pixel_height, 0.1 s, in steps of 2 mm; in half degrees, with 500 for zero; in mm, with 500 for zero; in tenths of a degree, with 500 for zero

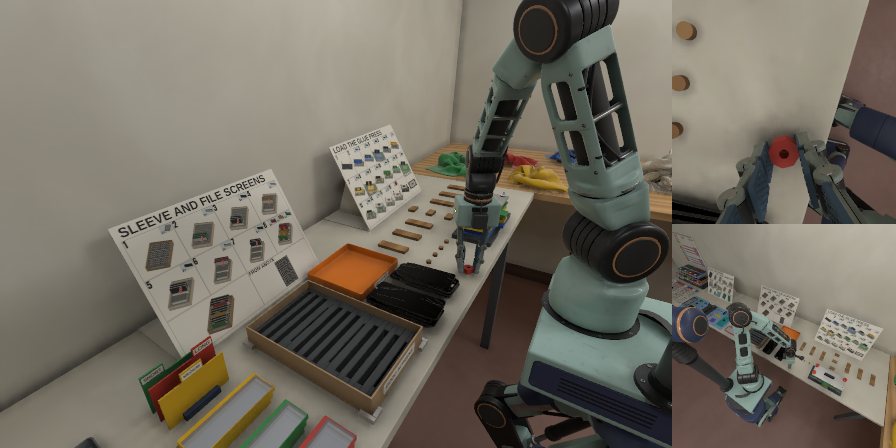R 321 513 782, 0 100 1, 99 0 -13, 25. Base. Camera 1360, -2 44 90, 100 5 0

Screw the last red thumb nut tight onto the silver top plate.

R468260428500500500494 B500500500
